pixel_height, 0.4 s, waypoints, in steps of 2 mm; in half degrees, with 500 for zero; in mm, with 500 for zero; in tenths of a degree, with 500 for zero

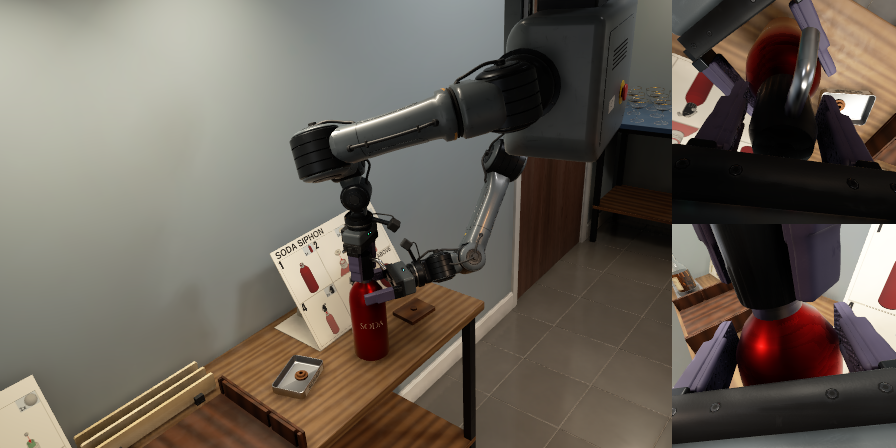R -12 790 1256, -97 9 -22, -22 0 98, 87. L -9 732 1257, 0 100 0, -49 0 -87, 63. Base. Camera 1768, -5 43 90, 99 11 0

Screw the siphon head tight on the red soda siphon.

R364288489500500500490 L363269518500500500475 B500500500
